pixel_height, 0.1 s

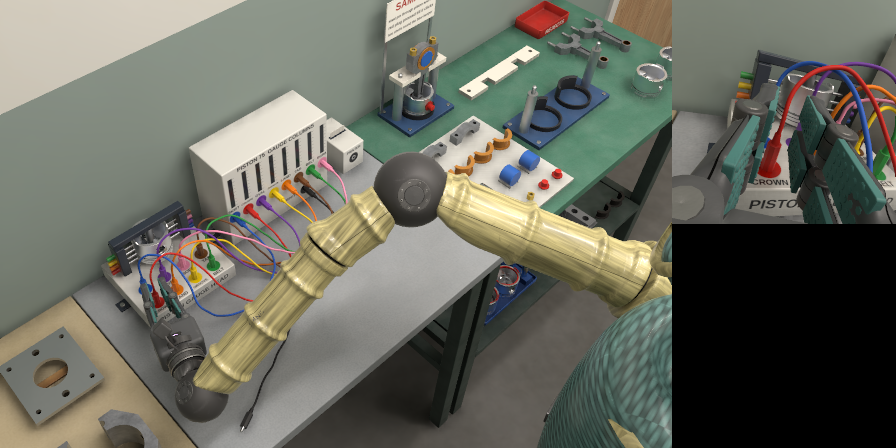R -327 1081 777, -47 1 88, 88 2 47, 20. Camera 1174, 0 75 66, 100 0 0

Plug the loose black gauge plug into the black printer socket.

R163302101481494501499
